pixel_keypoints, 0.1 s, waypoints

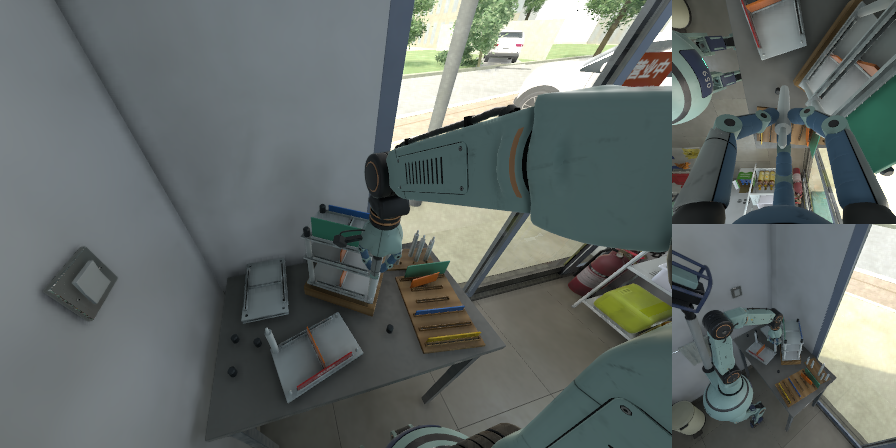R 95 107 535, 1 76 65, 28 -63 73, 13, tips 0 -15 146, 12 7 146, -13 7 146. Base. Camera 747, 0 -76 -65

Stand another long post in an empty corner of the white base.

R516530590512583586515573568t500509496i487492493m513493493 B500500500
